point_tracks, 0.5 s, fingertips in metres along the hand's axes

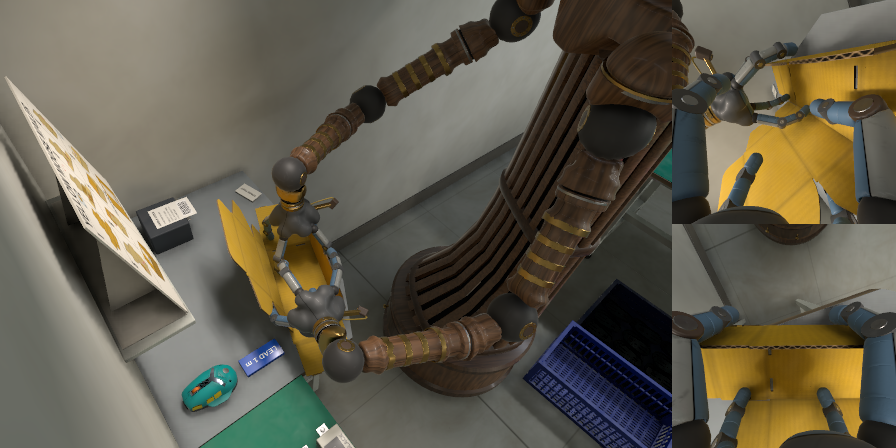R -109 65 1247, 0 64 76, -44 69 -58, 159, tips 0 -89 179, 89 0 179, 0 90 178, -90 0 178. L -89 138 1079, -36 -45 82, 52 63 58, 100, tips 0 60 179, 102 0 179, 0 -60 179, -92 -1 179. Base. Camera 1808, 6 -66 -75
0: (293.6, 218.2, 1.155)
1: (311.8, 224.0, 1.299)
2: (280.6, 269.2, 1.195)
3 thumb: (0.000, -0.089, 0.179)
4 index: (0.089, 0.000, 0.179)
5 middle: (0.000, 0.090, 0.178)
6 ring: (-0.090, 0.000, 0.178)
10: (314.8, 308.8, 0.982)
11: (312.3, 292.2, 1.114)
12: (284.5, 265.3, 1.045)
13 thumb: (0.000, 0.060, 0.179)
14 index: (0.102, 0.000, 0.179)
15 middle: (0.000, -0.060, 0.179)
16 ring: (-0.092, -0.001, 0.179)
base: (0.000, 0.000, 0.000)

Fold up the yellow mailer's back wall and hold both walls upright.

0: (293.2, 219.0, 1.158)
1: (312.0, 224.4, 1.301)
2: (280.4, 269.9, 1.199)
4 index: (0.089, 0.001, 0.179)
5 middle: (0.000, 0.090, 0.179)
6 ring: (-0.089, 0.000, 0.179)
10: (319.5, 302.3, 1.004)
11: (314.2, 298.5, 1.136)
12: (297.6, 260.6, 1.087)
16 ring: (-0.089, 0.003, 0.181)
